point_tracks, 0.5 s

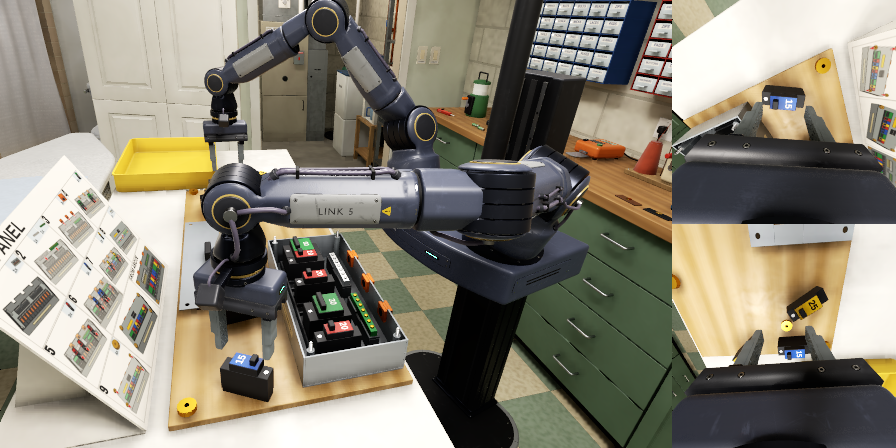R -300 -163 1163, -5 89 45, -95 10 -30, 60. L -129 168 591, -5 89 46, -97 -16 20, 60. Base. Camera 532, 6 -89 -45
0: (223.7, 121.1, 1.110)
1: (241.5, 163.6, 1.175)
2: (211.8, 165.2, 1.151)
10: (239.2, 271.3, 0.536)
11: (217.7, 336.6, 0.598)
12: (270.4, 348.7, 0.583)
base: (0.000, 0.000, 0.000)

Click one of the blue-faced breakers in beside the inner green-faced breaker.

0: (215.9, 123.5, 1.180)
1: (232.7, 163.6, 1.246)
2: (204.6, 164.9, 1.221)
10: (239.2, 271.1, 0.536)
11: (217.6, 336.4, 0.599)
12: (270.3, 348.5, 0.583)
